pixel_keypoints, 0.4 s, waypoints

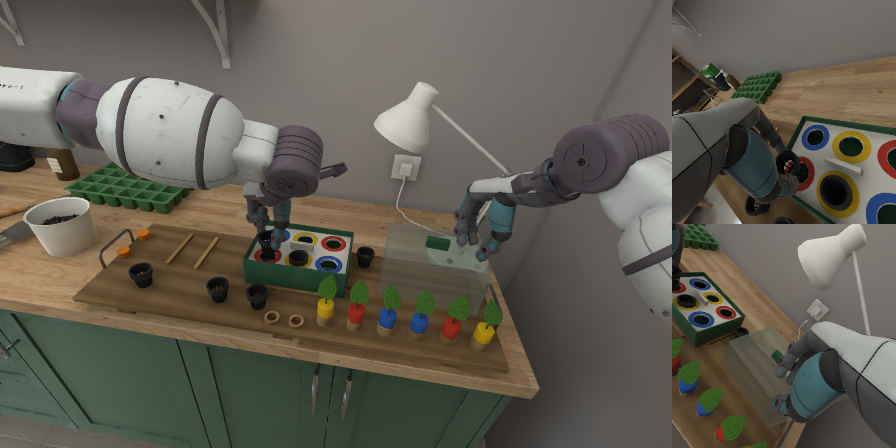R 256 37 592, -8 83 56, -21 -56 80, 25, tips 21 35 153, 34 81 154, 9 81 154. L -147 22 696, -11 81 58, 67 49 -56, 22, tips 22 -29 153, 23 -86 155, 9 -56 79. Base. Camera 1488, 8 -82 -56

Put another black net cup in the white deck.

R661441499644539503632518496t500500500i500500500m500500500 L433454533435530529428520516t500494499i501506499m500500500 B500500500
